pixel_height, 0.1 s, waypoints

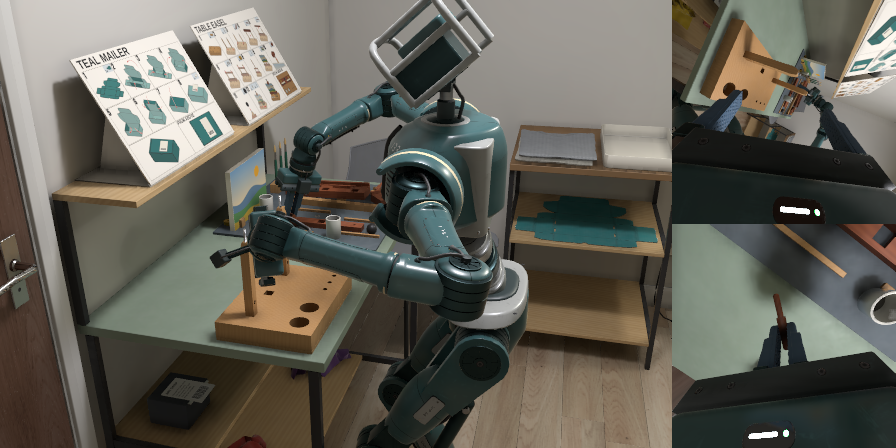R -142 724 1780, -27 96 3, 86 23 46, 11. L -155 562 1203, -20 49 85, -10 -87 48, 110. Base. Camera 835, -1 39 92, 100 3 0

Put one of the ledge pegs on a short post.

R272221115497487505489 L261249273500500500500 B500500500
